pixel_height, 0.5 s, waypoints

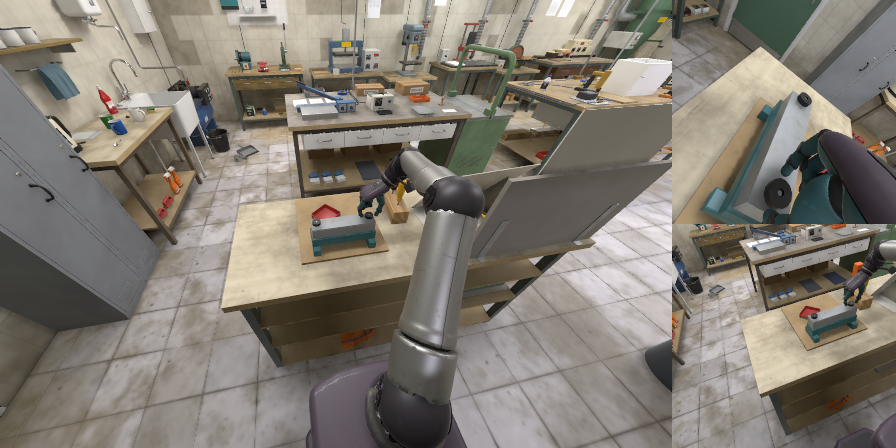R 125 556 631, 0 100 0, -99 0 -14, 24, tips 16 20 124, 15 75 125, 6 44 65, -10 42 57, -22 40 52. Base. Camera 708, 0 69 72, 100 0 0

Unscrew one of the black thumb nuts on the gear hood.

R368211159500641500501t499499500i500500500m500500510r500499506l501499508 B500500500
